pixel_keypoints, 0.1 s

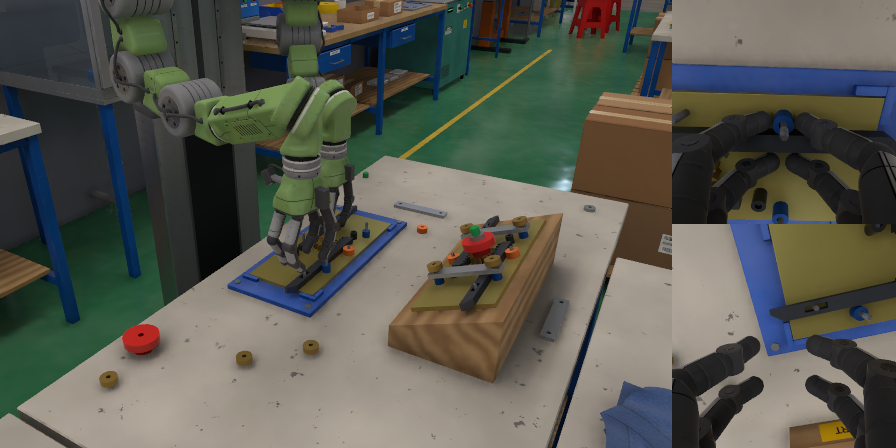R -54 53 996, 0 89 45, 66 -34 67, 35, tips 19 -26 146, 18 25 146, -18 25 146, -18 -26 146. L -8 -7 1261, 0 89 45, 50 -39 77, 17, tips 18 16 147, 18 -18 147, -18 -11 145, -18 9 145. Base. Camera 598, 0 -89 -45

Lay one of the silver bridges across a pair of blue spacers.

R466448500457553502477537498t500500500i500500500m500500500r500501500 L495415500500488503490500497t500504500i500495500m500493501r500510501 B500500500
